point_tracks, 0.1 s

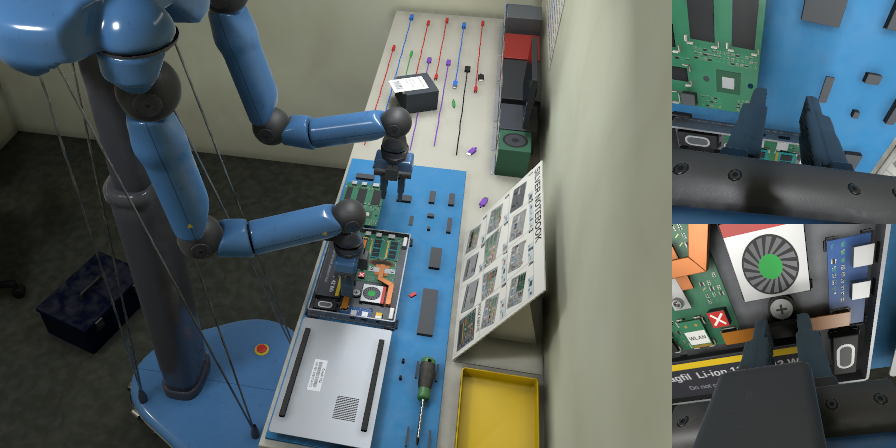R 30 148 1652, 1 74 67, -20 66 -72, 25. L 148 -80 1828, 1 74 67, 98 13 -16, 32. Base. Camera 1259, -1 -74 -67
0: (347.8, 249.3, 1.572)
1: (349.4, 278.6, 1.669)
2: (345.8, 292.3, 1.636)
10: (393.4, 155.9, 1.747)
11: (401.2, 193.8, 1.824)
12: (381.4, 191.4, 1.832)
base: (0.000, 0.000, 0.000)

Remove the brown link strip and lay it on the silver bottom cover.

0: (347.6, 246.2, 1.567)
1: (349.0, 277.1, 1.660)
2: (346.1, 288.2, 1.634)
10: (393.2, 155.8, 1.747)
11: (401.1, 193.7, 1.824)
12: (381.3, 191.3, 1.832)
